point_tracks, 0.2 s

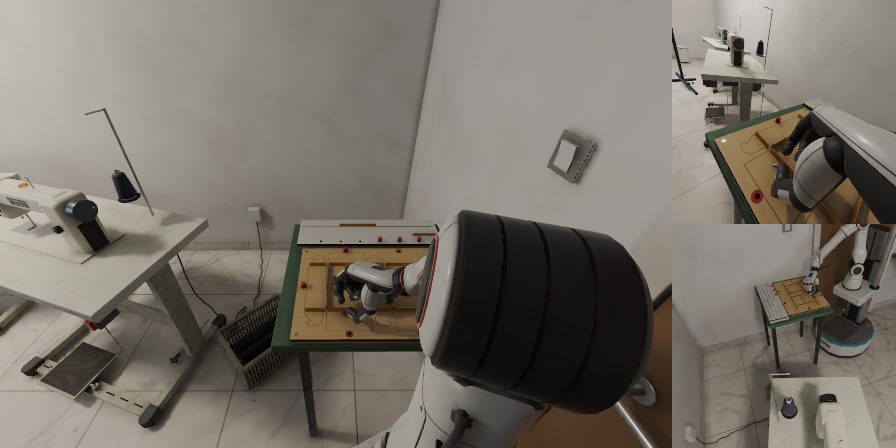R 24 229 759, -39 79 47, -51 -61 60, 5, tips 24 48 154, 25 88 157, 9 61 105, -14 57 94, -30 55 84. Base. Head -23 36. Camera 1473, 0 -81 -59
0: (363.6, 276.7, 0.703)
1: (346.5, 311.6, 0.751)
2: (341.6, 304.2, 0.767)
3: (0.024, 0.048, 0.154)
4: (0.025, 0.088, 0.157)
5: (0.009, 0.061, 0.105)
6: (-0.014, 0.057, 0.094)
7: (-0.030, 0.055, 0.084)
base: (0.000, 0.000, 0.000)
head: (-0.400, 0.627)

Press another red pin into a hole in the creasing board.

0: (363.5, 276.8, 0.704)
1: (346.4, 311.7, 0.752)
2: (341.5, 304.4, 0.767)
5: (0.009, 0.062, 0.105)
6: (-0.015, 0.057, 0.094)
7: (-0.030, 0.056, 0.084)
